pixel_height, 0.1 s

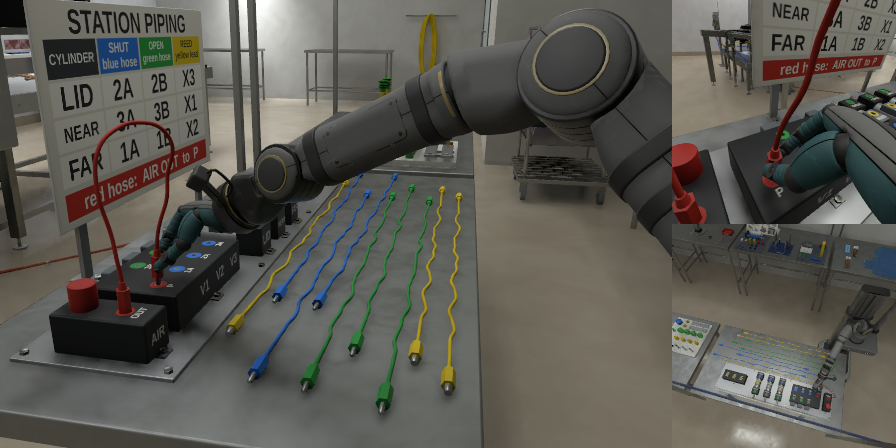R -218 275 686, -62 75 -22, -41 -8 91, 2, tips 14 29 104, 13 49 106, 6 38 53. Base. Camera 357, 0 31 95, 100 0 0

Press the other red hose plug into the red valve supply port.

R160264077498500498498t503528485i507470483m500500500 B500500500
